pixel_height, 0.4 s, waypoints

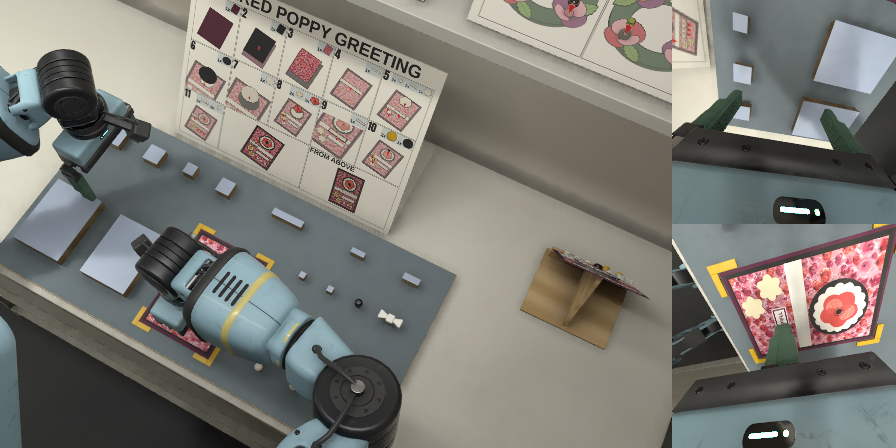R -209 1081 348, 0 100 0, 48 0 88, 0. L -354 1007 569, 0 100 0, -48 0 -88, 110. Base. Camera 1107, 0 91 42, 100 0 0

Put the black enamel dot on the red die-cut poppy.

R223306050499500499522 L110163100500500500500 B500500500
